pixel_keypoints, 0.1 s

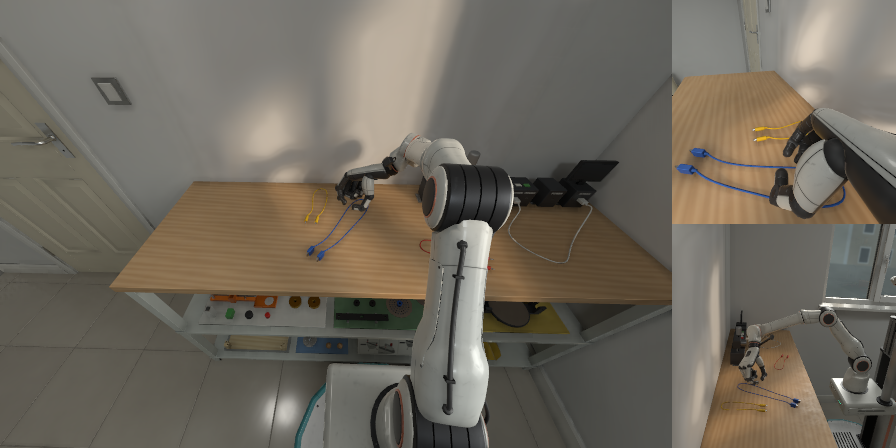R 46 -60 842, -32 88 35, -75 -46 48, 11, tips 24 43 155, 25 90 156, 9 61 106, -14 57 94, -30 55 85. Base. Camera 614, 0 -71 -71

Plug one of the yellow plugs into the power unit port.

R504426525501476517491470517i500500500m500500500l500500500 B500500500
